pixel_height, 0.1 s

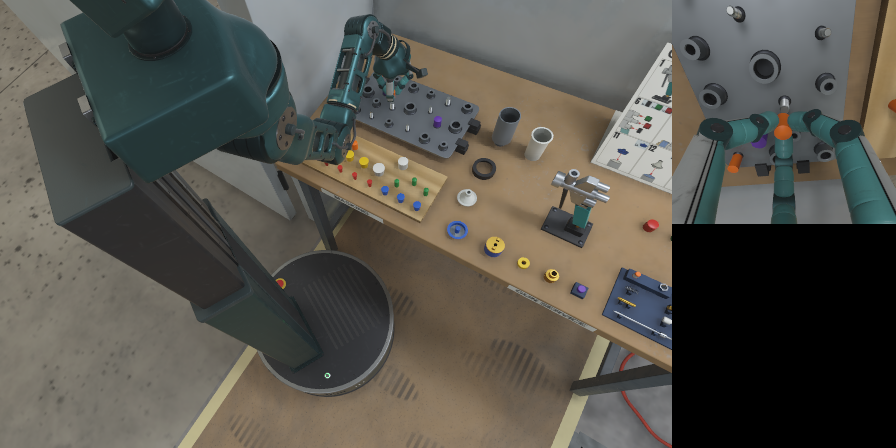R 42 902 819, 0 100 0, -94 0 -35, 12, tips 0 -15 152, 11 7 152, -12 7 152. Base. Camera 981, -11 90 42, 99 13 0

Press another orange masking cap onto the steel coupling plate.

R391095067500500500488t500511495i486491491m514492492 B500500500
